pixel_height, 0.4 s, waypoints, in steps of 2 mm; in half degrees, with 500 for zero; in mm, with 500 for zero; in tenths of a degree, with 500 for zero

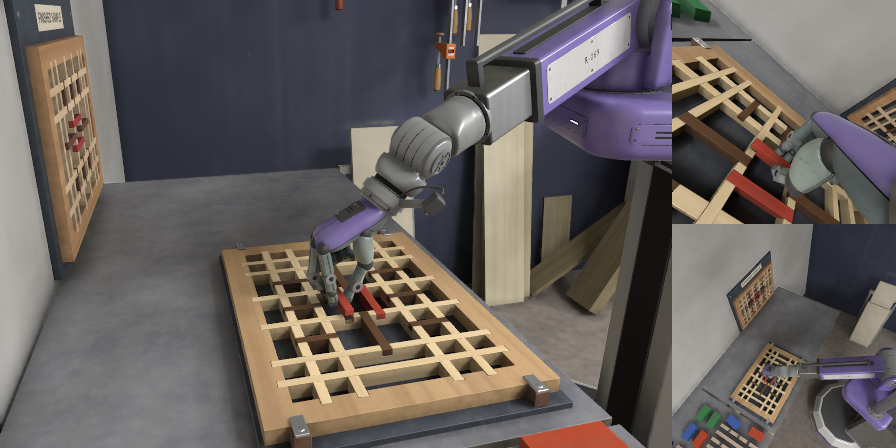R 5 366 720, -3 100 -2, -96 -4 -27, 7, tips 14 36 122, 24 58 122, 7 58 123, -8 29 64, -17 31 56. Base. Camera 1202, 0 34 94, 100 0 0

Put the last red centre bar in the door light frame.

R338295417501500500493t504529486i497487495m498483491r500499500l500499502 B500500500
